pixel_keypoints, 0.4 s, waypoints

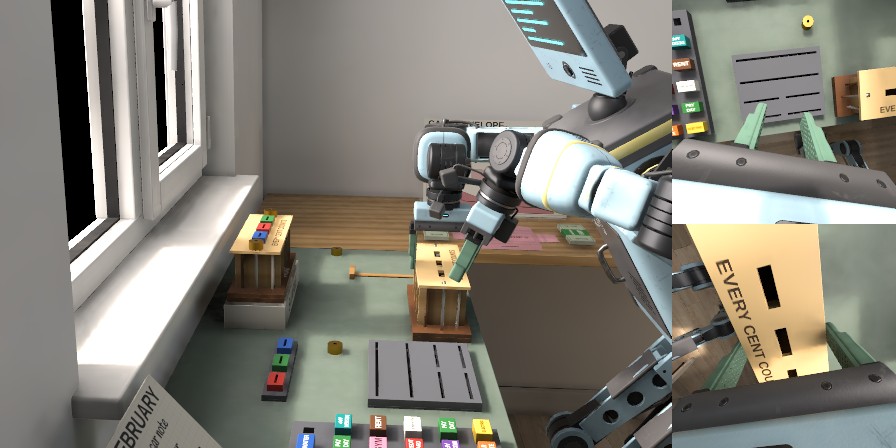R 207 79 1615, -3 96 28, -100 -4 4, 95. L 204 72 1313, -37 85 38, 38 -24 90, 44. Base. Camera 634, 2 -96 -28

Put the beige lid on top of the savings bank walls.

R602475503626561502574561503 L657472499628557500619574500 B500500500
